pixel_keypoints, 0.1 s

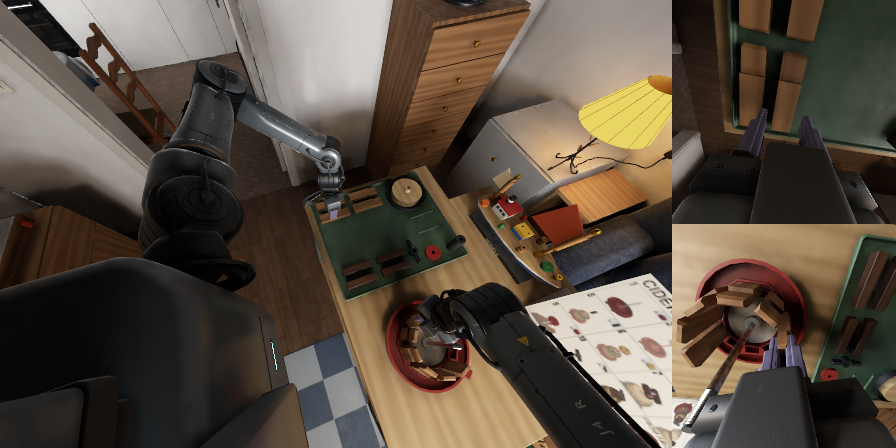R 238 259 602, -1 44 90, -60 -72 35, 11. L -21 -54 872, 0 44 90, 34 84 -41, 47. Base. Camera 824, 0 -44 -90

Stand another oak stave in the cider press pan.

R603639521587648521583639514 L493459531497493527491472527 B500500500
